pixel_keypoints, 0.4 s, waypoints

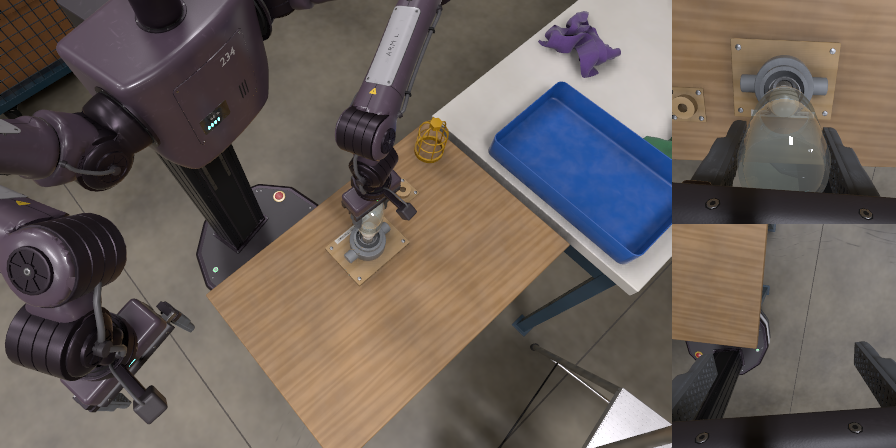R -241 181 612, 4 39 92, -60 75 -29, 110. L 71 -23 972, 4 39 92, -79 58 -21, 58. Base. Camera 1095, -4 -39 -92

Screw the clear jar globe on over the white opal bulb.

R274683500352644500282765500 L535454537519505533545477532 B500500500
